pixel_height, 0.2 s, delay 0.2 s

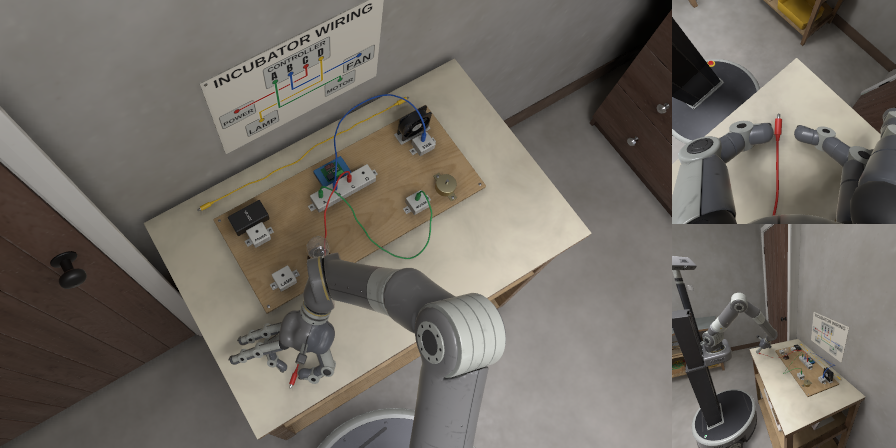R -101 1408 177, -29 78 -55, -94 -13 31, 25, tips 0 -25 158, 30 124 157, 0 23 160, -30 125 157. Base. Camera 1453, 0 94 35, 100 0 0

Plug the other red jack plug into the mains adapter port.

R292373015501499500499t500500499i500500500m500500500r500500500 B500500500
